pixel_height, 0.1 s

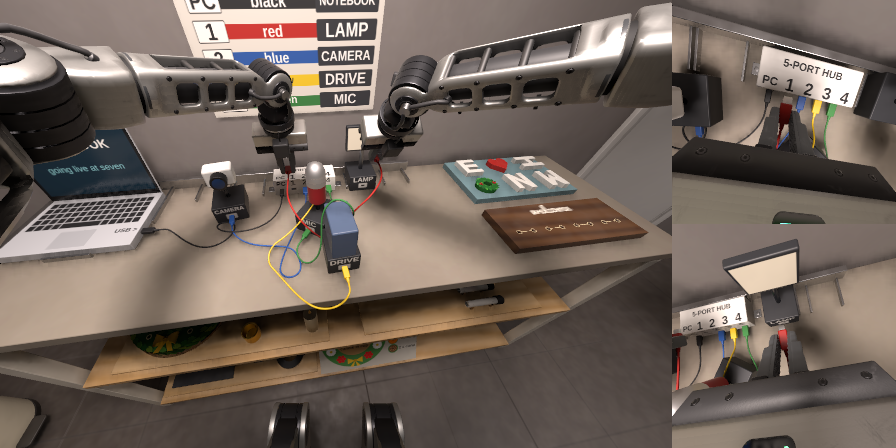R 96 267 489, -9 82 57, 99 0 15, 11. L -123 310 501, -4 96 27, 99 0 15, 15. Base. Head 0 46. Camera 422, 0 72 70, 100 0 0

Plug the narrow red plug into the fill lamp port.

R374164130500500500489 L289178076500500500485 B500500500 E499500
